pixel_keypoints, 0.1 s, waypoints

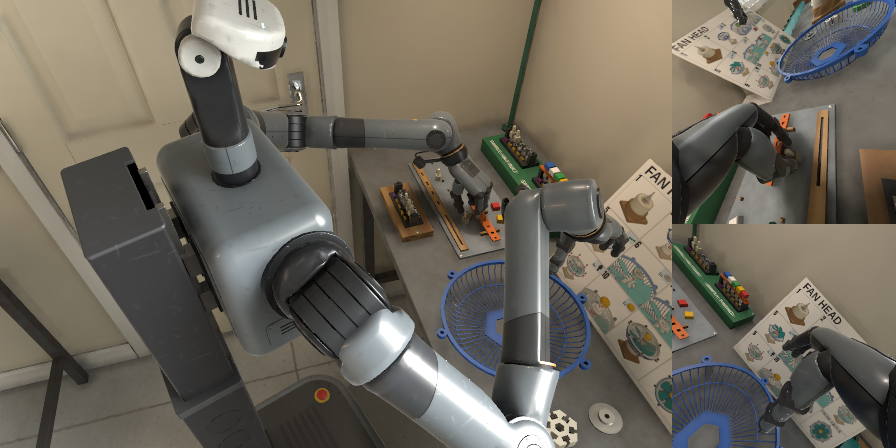R 438 55 885, 7 69 72, 86 -41 31, 96, tips 17 -13 122, 29 106 123, 6 107 125, -18 107 121. L 326 -30 1200, 9 72 69, -75 -41 52, 9, tips 17 -28 124, 25 -64 125, 6 -44 75, -13 -40 66. Base. Camera 897, -7 -69 -72

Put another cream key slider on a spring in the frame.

R759473501 L634425504623478505636487502t499500500i500500500m500500500r500500500 B500500500
